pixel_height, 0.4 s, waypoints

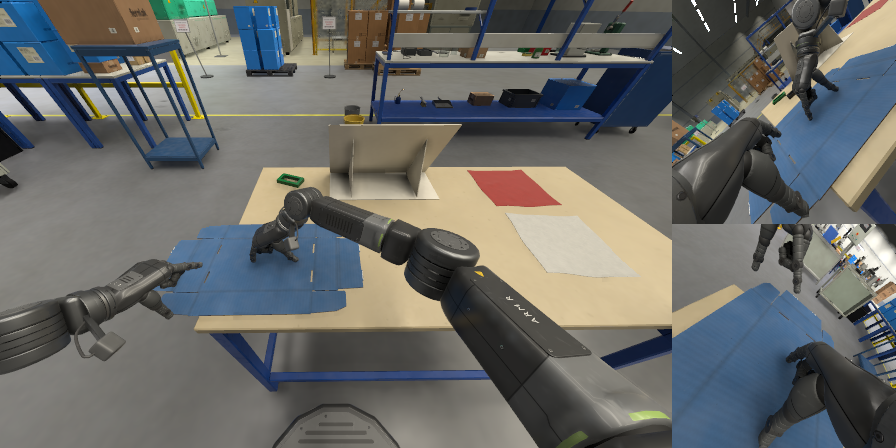R -179 518 388, -2 100 1, -100 -2 -1, 75, tips 15 -17 120, 15 102 125, 6 44 74, -10 40 66, -21 39 59. L -346 462 264, 11 94 33, -33 35 -88, 71, tips 15 12 123, 15 -105 124, 6 -43 74, -10 -40 66, -21 -39 60. Base. Head 0 39. Camera 531, 0 70 72, 100 0 0

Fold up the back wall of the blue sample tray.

R273259008500500498482t501505502i501490502m500500500r500500500l500500500 L183287069500500500499t500500501i501500500m500500501r500500500l500500500 B500500500
